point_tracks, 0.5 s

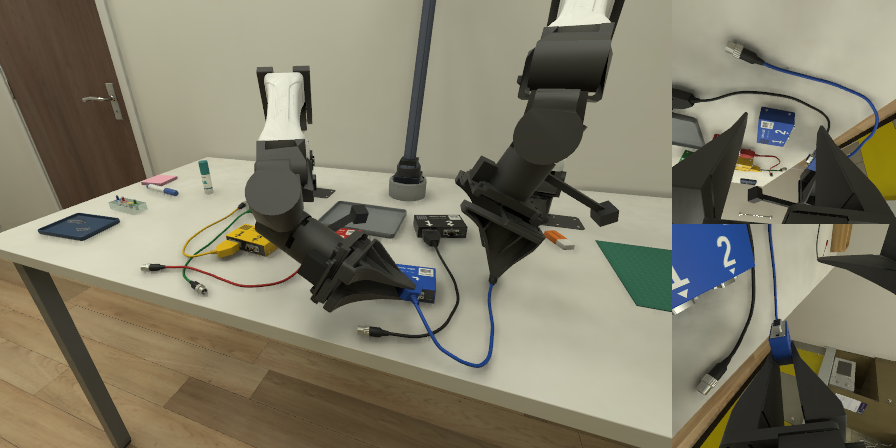R 88 83 426, 81 55 -19, 44 -80 -41, 15. L 228 45 474, -38 78 50, -25 43 -87, 75. Camera 1138, -2 -90 -44
0: (328.1, 235.0, 0.449)
1: (395.7, 296.3, 0.433)
2: (410.0, 276.9, 0.419)
10: (551.9, 184.1, 0.414)
11: (499.1, 272.4, 0.433)
12: (487.8, 238.3, 0.515)

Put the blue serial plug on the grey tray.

0: (368.5, 191.8, 0.495)
1: (427.7, 247.4, 0.487)
2: (438.8, 235.2, 0.477)
10: (638.7, 159.9, 0.379)
11: (577.3, 257.3, 0.398)
12: (551.6, 223.2, 0.480)
